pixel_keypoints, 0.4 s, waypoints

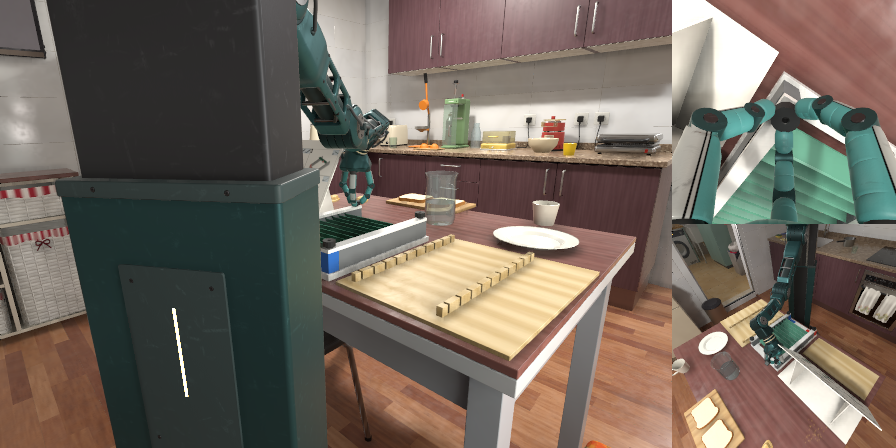R 60 -75 1168, 1 95 33, 73 21 -65, 23, tips 0 -18 153, 18 10 152, -17 10 153. Base. Camera 322, -2 -96 -26

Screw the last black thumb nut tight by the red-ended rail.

R518405501517461499520464501t500508497i490495496m510494495 B500500500
